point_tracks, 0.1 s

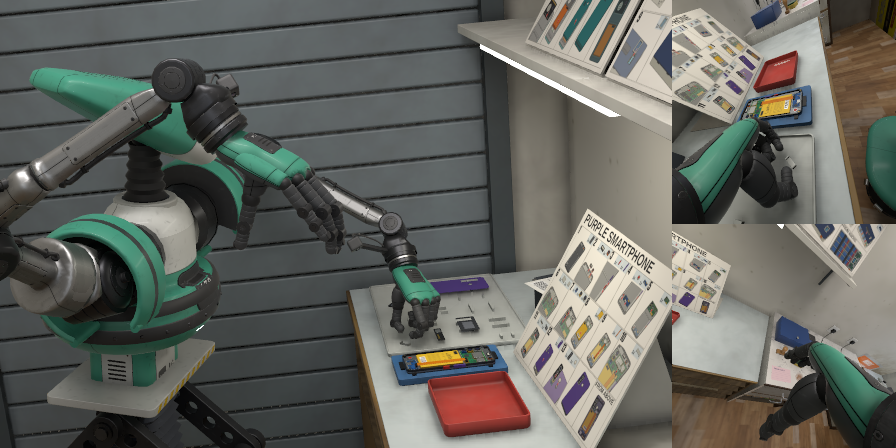R -56 18 1252, 9 96 27, 97 -1 -26, 96, tips 15 -12 123, 21 106 124, 4 106 125, -13 107 122, -28 104 102. L 137 219 2076, -9 98 15, -51 -18 84, 15, tips 17 -26 107, 17 -68 108, 7 -44 74, -10 -41 66, -21 -39 60. Base. Camera 1650, -9 -96 -27
0: (276.6, 137.9, 1.219)
1: (240.4, 239.0, 1.267)
2: (335.0, 238.0, 1.237)
3: (0.015, -0.012, 0.123)
4: (0.021, 0.106, 0.124)
5: (0.004, 0.106, 0.125)
6: (-0.013, 0.107, 0.122)
7: (-0.028, 0.104, 0.102)
10: (412.2, 275.5, 2.057)
11: (400.7, 333.6, 2.090)
12: (410.9, 338.4, 2.061)
13: (0.017, -0.026, 0.107)
14: (0.017, -0.068, 0.108)
15: (0.007, -0.044, 0.074)
16: (-0.010, -0.041, 0.066)
17: (-0.021, -0.039, 0.060)
base: (0.000, 0.000, 0.000)

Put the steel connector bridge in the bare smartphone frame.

0: (276.8, 138.0, 1.219)
1: (240.6, 239.1, 1.267)
2: (335.2, 238.1, 1.237)
10: (412.4, 275.6, 2.058)
11: (400.7, 333.7, 2.091)
12: (411.1, 338.4, 2.062)
13: (0.017, -0.027, 0.107)
